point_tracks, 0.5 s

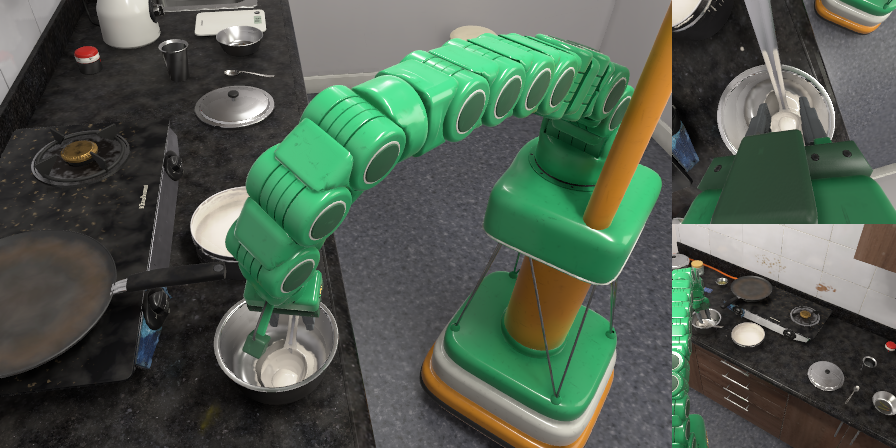R -64 137 816, 4 50 87, 99 8 -9, 42. Camera 750, 0 -73 -68
0: (281.5, 282.8, 0.712)
1: (270.6, 313.9, 0.818)
2: (312.5, 318.1, 0.813)

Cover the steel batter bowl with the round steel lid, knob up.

0: (273.7, 207.1, 0.688)
1: (261.1, 253.2, 0.791)
2: (304.9, 252.4, 0.791)
